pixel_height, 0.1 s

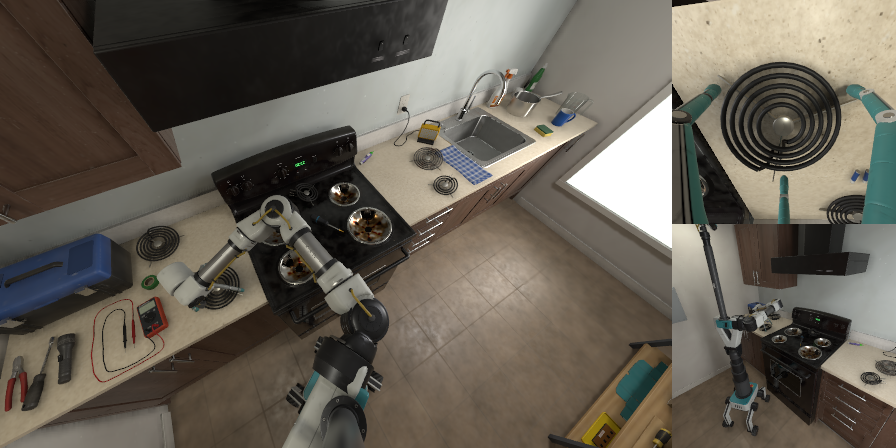R -502 941 303, -7 98 21, -99 -9 8, 175, tips 0 -107 194, 92 53 193, -91 53 194. Base. Head -60 56. Camera 964, 0 83 56, 100 0 0

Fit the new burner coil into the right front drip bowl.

R216287023t500507504i494497504m506496504 B500500500
